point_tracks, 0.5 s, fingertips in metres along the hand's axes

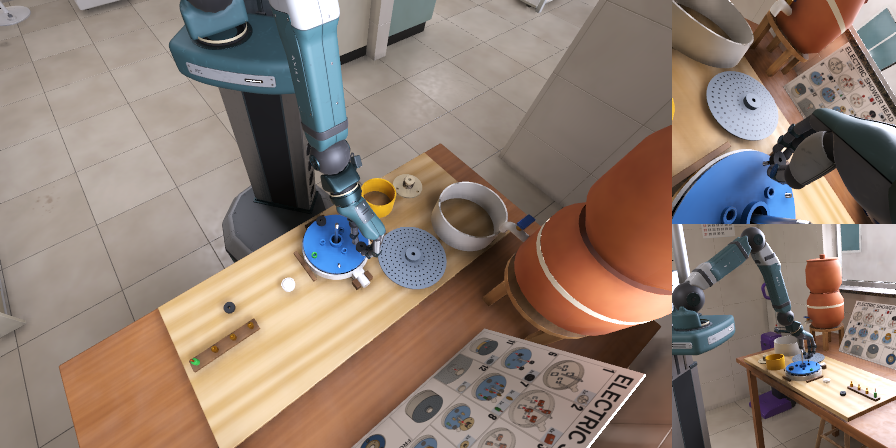R 61 49 740, -11 60 80, 74 58 -34, 17, tips 15 29 124, 24 60 126, 6 61 125. Base. Camera 748, 2 -52 -86
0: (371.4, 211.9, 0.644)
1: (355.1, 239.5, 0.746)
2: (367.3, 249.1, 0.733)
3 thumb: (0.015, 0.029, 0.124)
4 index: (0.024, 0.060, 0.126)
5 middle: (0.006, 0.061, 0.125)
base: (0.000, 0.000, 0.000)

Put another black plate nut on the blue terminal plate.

0: (371.4, 213.3, 0.650)
1: (357.7, 242.3, 0.750)
2: (364.8, 248.0, 0.742)
3 thumb: (0.016, 0.044, 0.120)
4 index: (0.022, 0.051, 0.123)
5 middle: (0.005, 0.054, 0.122)
